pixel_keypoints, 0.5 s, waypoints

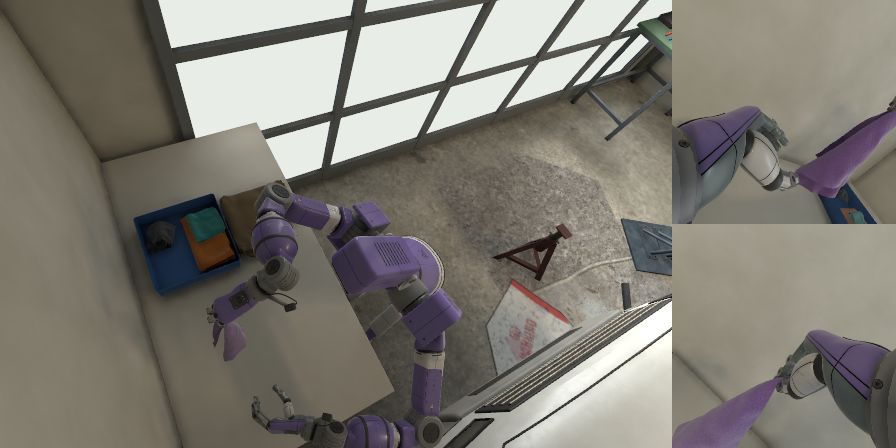R -299 251 979, -54 45 71, -66 29 -69, 0, tips 13 42 124, 22 49 125, 4 48 125, -13 47 122. L -200 495 1093, -55 -64 54, 83 -36 43, 44, tips 15 -18 125, 21 -76 125, 4 -76 125, -13 -76 122. Base. Camera 1469, 15 -46 -87

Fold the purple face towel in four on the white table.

R401622500389639503380646497t505526488i497483492m501493496r500500500 L450811500441743502419763498t500500500i500500500m500500500r500500500
